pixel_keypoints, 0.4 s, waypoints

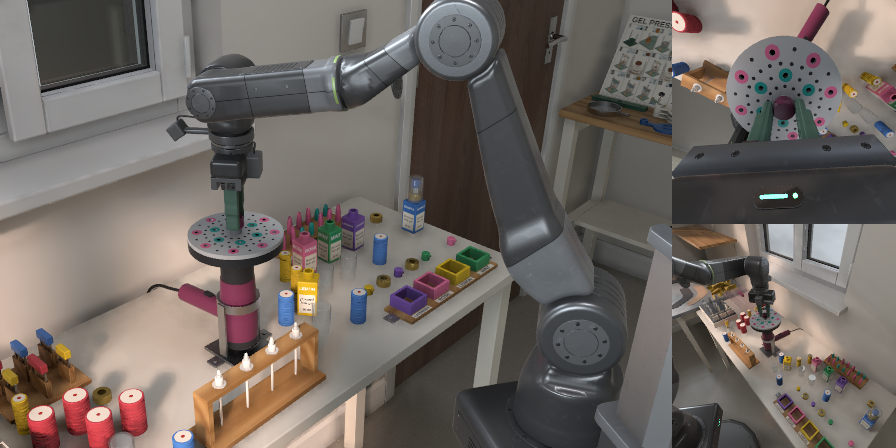R -163 -10 1256, -2 89 46, 8 -46 89, 27. Base. Camera 831, 2 -89 -46

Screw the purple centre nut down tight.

R396386500396502495402476505 B499500500
